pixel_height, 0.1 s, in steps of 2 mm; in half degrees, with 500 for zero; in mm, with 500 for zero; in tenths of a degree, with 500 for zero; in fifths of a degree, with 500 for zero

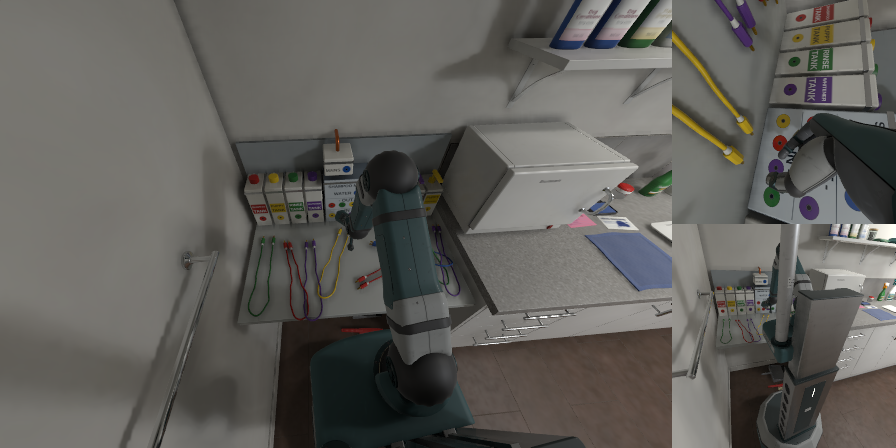R 62 742 661, 40 72 56, -79 -4 62, 13, tips 15 27 124, 15 66 125, 6 44 74. Base. Head -10 49. Camera 1661, 0 76 65, 100 0 0

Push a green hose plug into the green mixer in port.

R349221456500499499501t500500500i500500500m500500500 E499500
